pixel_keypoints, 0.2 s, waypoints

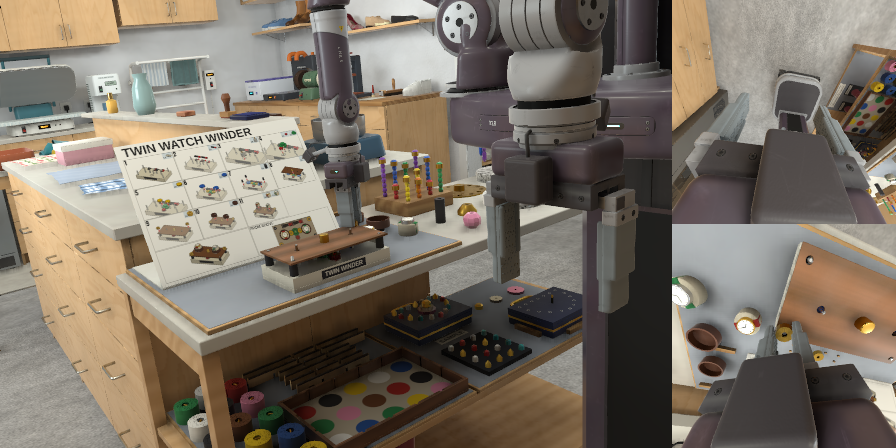R 31 -11 1241, 11 96 26, -45 28 -85, 24. L 191 48 530, 11 96 26, -60 -15 79, 94. Base. Camera 401, -10 -96 -26

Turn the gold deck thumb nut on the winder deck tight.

R507404500519485504508496496 L716377499664561500780605500 B500500500
